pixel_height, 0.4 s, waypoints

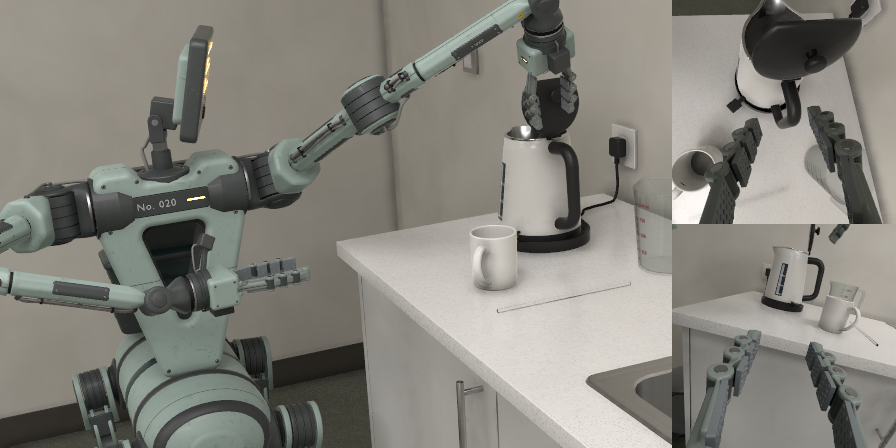R -125 590 1726, 91 0 42, 42 0 -91, 53. L 345 362 1808, 14 86 50, 90 -32 30, 53. Camera 642, -2 28 96, 100 8 0

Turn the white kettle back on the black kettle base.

R291269052 L542101295499500500500
